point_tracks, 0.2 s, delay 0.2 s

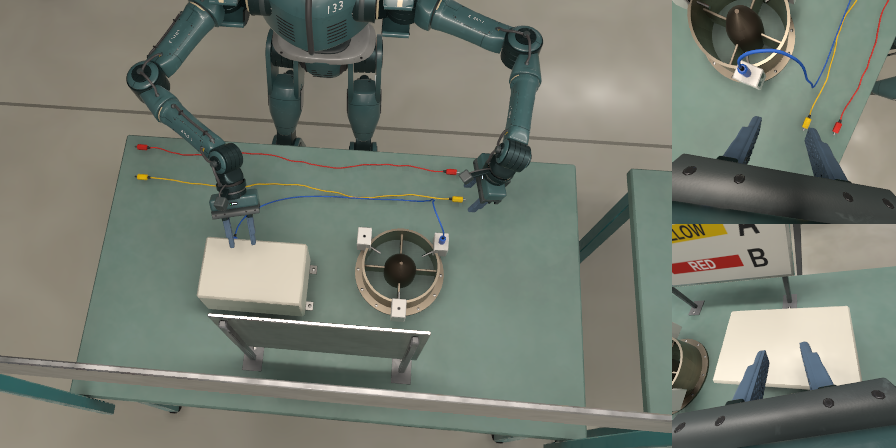R -226 40 1576, 12 91 40, -99 14 -2, 40. L 334 -69 1615, -26 39 88, -8 -92 38, 56. Base. Camera 1691, -3 -35 -94
0: (232.2, 193.5, 1.527)
1: (253.8, 237.9, 1.576)
2: (228.9, 241.4, 1.575)
10: (493.4, 173.0, 1.509)
11: (468.0, 181.4, 1.630)
12: (472.8, 209.3, 1.601)
base: (0.000, 0.000, 0.000)

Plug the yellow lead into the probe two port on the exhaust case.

0: (232.2, 193.5, 1.527)
1: (253.8, 237.8, 1.576)
2: (228.9, 241.3, 1.575)
10: (468.8, 170.3, 1.544)
11: (460.0, 178.7, 1.670)
12: (462.8, 206.0, 1.640)
